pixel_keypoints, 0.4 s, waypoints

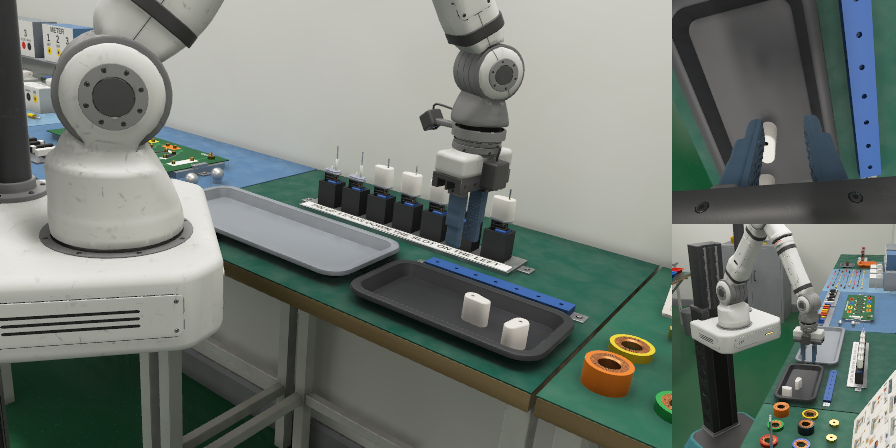R 175 15 911, -8 94 34, 73 -18 66, 31. Base. Camera 1212, 7 -94 -33

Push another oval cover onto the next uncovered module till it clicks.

R651454462625588461650575464 B500500500
